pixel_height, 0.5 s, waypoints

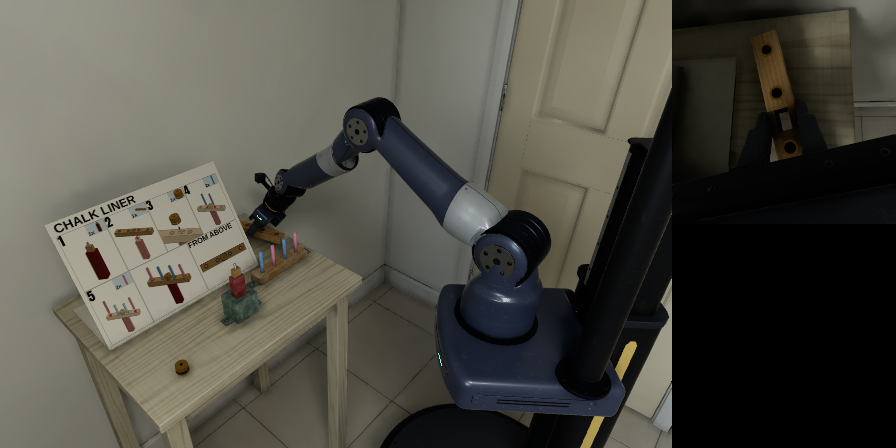R -236 772 1185, -53 80 28, 46 0 89, 28. Base. Camera 813, 0 54 84, 100 0 0

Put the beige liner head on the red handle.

R275194165499444500472
